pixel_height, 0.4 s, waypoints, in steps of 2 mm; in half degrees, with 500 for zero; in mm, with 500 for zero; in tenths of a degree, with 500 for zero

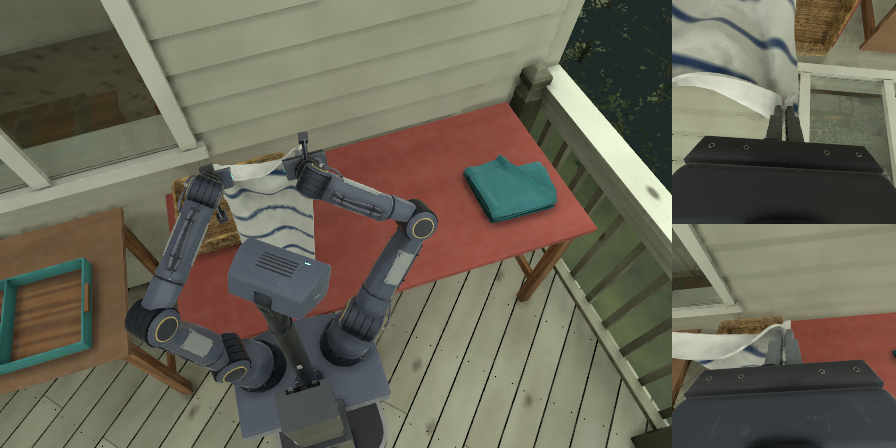R -167 979 839, -24 51 82, 96 0 28, 4. L -403 977 773, -20 66 73, -96 0 -27, 4. Base. Camera 2403, -6 85 52, 100 7 0

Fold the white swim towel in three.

R299137739514500504496 L210159741510500503496 B500500500
